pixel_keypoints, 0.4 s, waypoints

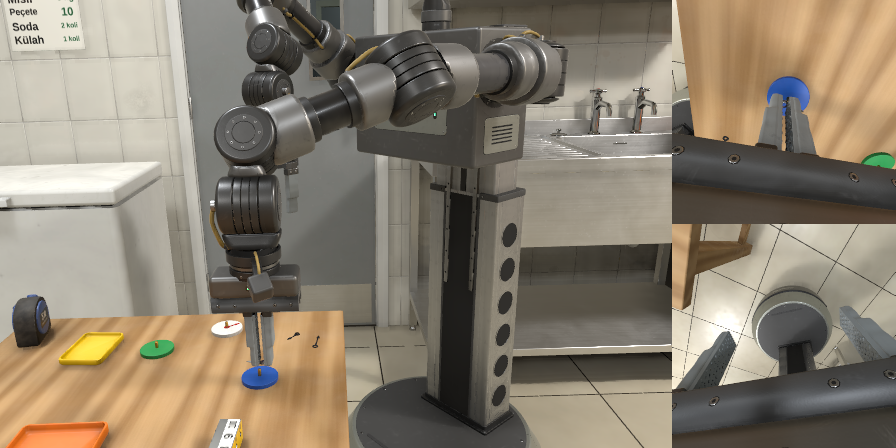R -120 -46 1056, 3 96 28, -63 -20 75, 110. L -99 175 723, 3 96 28, -100 3 2, 6. Camera 1209, -3 -96 -28

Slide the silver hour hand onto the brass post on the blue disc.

R434372500 L416574506412697506434696506
